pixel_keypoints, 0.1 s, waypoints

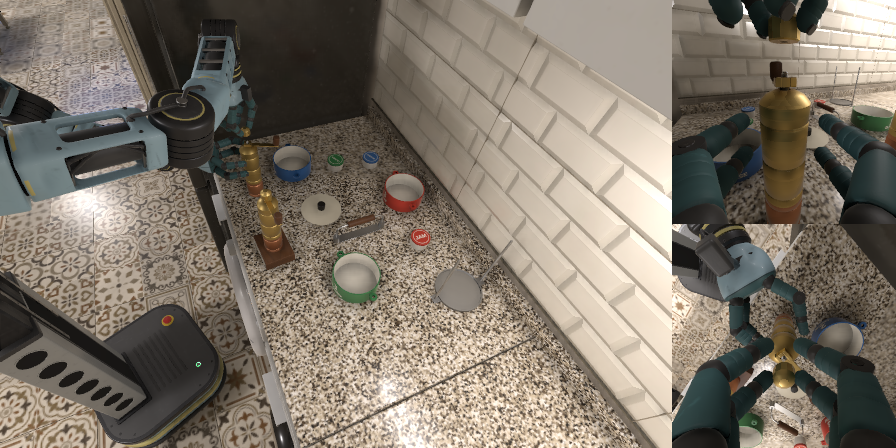R -250 -252 903, -6 61 79, 45 -69 56, 17, tips 19 -17 131, 19 17 131, -19 18 131, -19 -18 131. L -253 -182 979, 100 3 4, 0 79 -61, 63, tips 19 40 131, 19 -39 131, -19 -39 131, -19 39 131. Base. Camera 813, 5 -61 -79

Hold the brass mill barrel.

R394288500397359497408346502t500500500i500500500m500485495r500513495 L368400499409416503413388498t500501500i500500500m500499500r500500500 B500500500
